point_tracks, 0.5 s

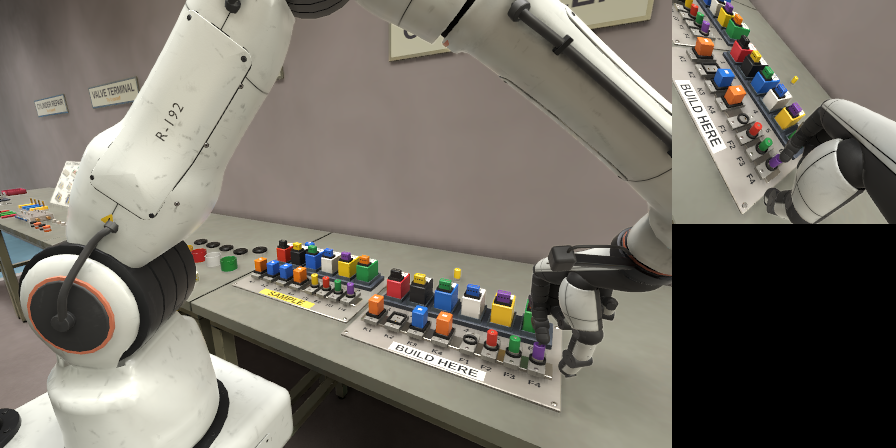R 328 185 496, 4 95 32, 6 -32 94, 26, tips 21 34 176, 21 100 178, 9 62 105, -14 57 94, -30 55 85. Base. Camera 1150, -4 -96 -28
0: (569.1, 274.8, 0.457)
1: (563.4, 357.4, 0.474)
2: (546.3, 336.7, 0.517)
3: (0.021, 0.034, 0.176)
4: (0.021, 0.100, 0.178)
5: (0.009, 0.062, 0.105)
6: (-0.014, 0.057, 0.094)
7: (-0.030, 0.055, 0.085)
base: (0.000, 0.000, 0.000)

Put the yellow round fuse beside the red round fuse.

0: (544.7, 234.5, 0.509)
1: (542.4, 311.5, 0.520)
2: (527.4, 297.4, 0.563)
4: (0.022, 0.099, 0.178)
